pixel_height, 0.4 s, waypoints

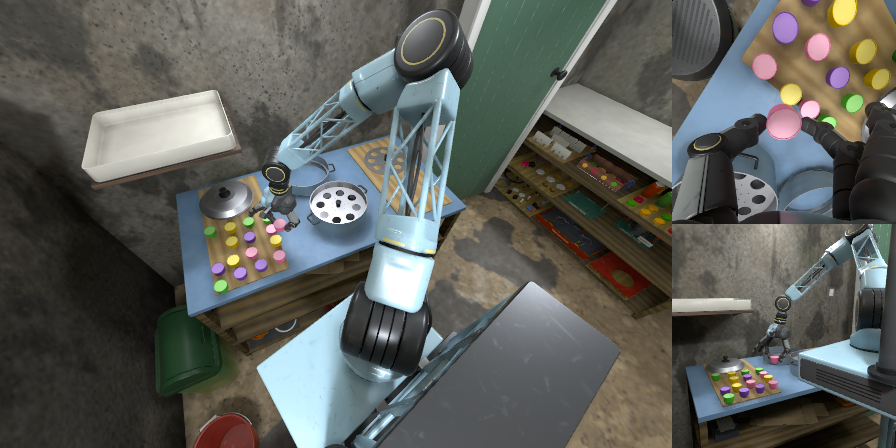R -209 776 596, -15 99 0, -87 -13 48, 42, tips 0 -35 176, 30 110 168, 0 31 178, -30 111 168. Camera 925, 0 80 61, 100 0 0

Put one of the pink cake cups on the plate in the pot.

R315205149500501499485t500503499i500500500m500495499r500499499
